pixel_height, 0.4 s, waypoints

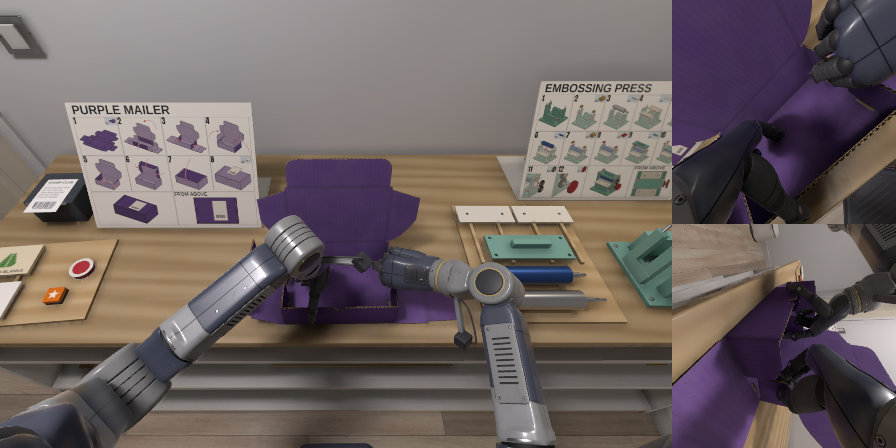R 116 604 386, -10 71 70, -99 -10 -4, 0, tips 12 41 124, 22 53 125, 5 54 124, -10 42 56, -22 42 51. L -39 622 327, -4 95 -32, -13 -32 -94, 96, tips 15 11 122, 23 -105 124, 6 -107 125, -10 -40 66, -21 -39 60. Base. Head 0 50. Camera 658, 0 76 64, 100 0 0

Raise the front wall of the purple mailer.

R389261059494499500500t506529485i498484493m500487493r500500500l500500500 L316297028499498501500t502497501i500500500m498494499r500500500l500500499 B500499500
